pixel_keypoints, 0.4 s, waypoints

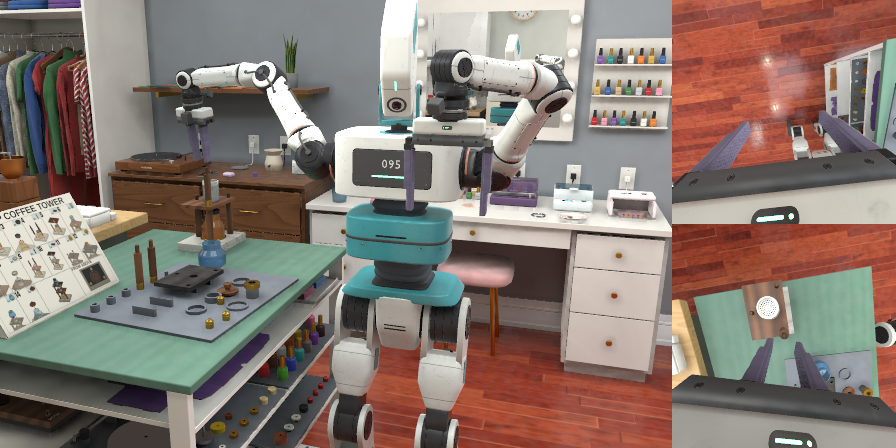R -442 -219 2118, 9 92 37, 80 15 -58, 40. L 210 -34 1226, 0 97 25, -95 -8 31, 128. Base. Camera 654, 0 -97 -25

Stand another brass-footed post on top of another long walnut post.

R332372443330425444347426453 L611379500 B500500500
